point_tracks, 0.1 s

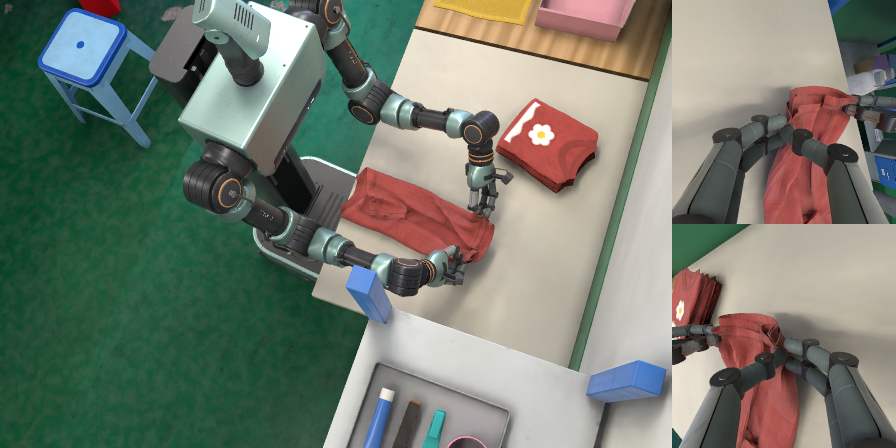R 311 97 1624, 67 -10 74, -12 96 24, 0, tips 0 -5 142, 12 8 144, -12 7 144. L 374 -28 1653, 13 85 52, -67 46 -58, 0, tips 0 4 142, 12 -5 144, -12 -6 144. Base. Camera 1695, -16 -29 -94
0: (432.2, 268.6, 1.535)
1: (459.3, 257.6, 1.622)
2: (457.9, 265.2, 1.626)
3: (0.000, -0.005, 0.142)
4: (0.012, 0.008, 0.144)
5: (-0.012, 0.007, 0.144)
10: (480.2, 170.3, 1.591)
11: (478.9, 213.7, 1.647)
12: (483.1, 210.2, 1.659)
13: (0.000, 0.004, 0.142)
14: (0.012, -0.005, 0.144)
15: (-0.012, -0.006, 0.144)
base: (0.000, 0.000, 0.000)

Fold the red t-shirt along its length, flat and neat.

0: (423.3, 266.6, 1.534)
1: (455.1, 254.3, 1.610)
2: (454.6, 261.9, 1.614)
3: (0.000, 0.011, 0.133)
4: (0.012, -0.005, 0.138)
5: (-0.012, -0.007, 0.137)
10: (473.7, 164.1, 1.592)
11: (475.2, 209.7, 1.635)
12: (480.0, 206.8, 1.646)
13: (0.000, -0.011, 0.133)
14: (0.012, 0.008, 0.138)
15: (-0.012, 0.008, 0.137)
